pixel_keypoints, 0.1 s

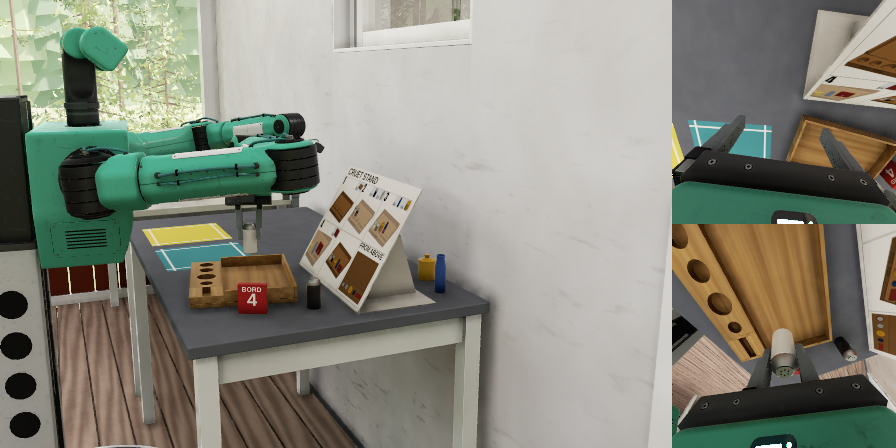R -211 26 1711, 3 100 0, 100 -3 5, 33. L -130 -71 1998, 1 98 22, 28 21 -94, 110. Base. Camera 546, -1 -98 -22

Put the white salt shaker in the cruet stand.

R400438521398510522405509521 L453399500459468500449456500 B500500500
